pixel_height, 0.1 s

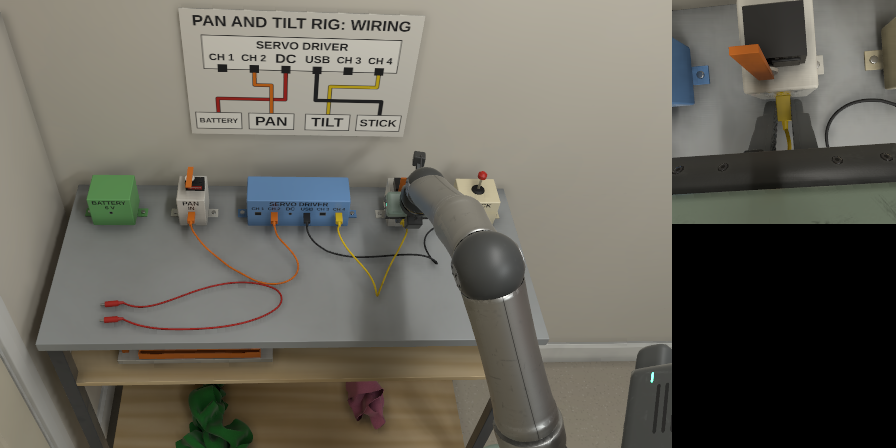R 226 1101 1023, -3 88 47, 100 0 6, 14. Camera 1154, 5 74 67, 100 -7 0

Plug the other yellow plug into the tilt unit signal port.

R403217052500500500515
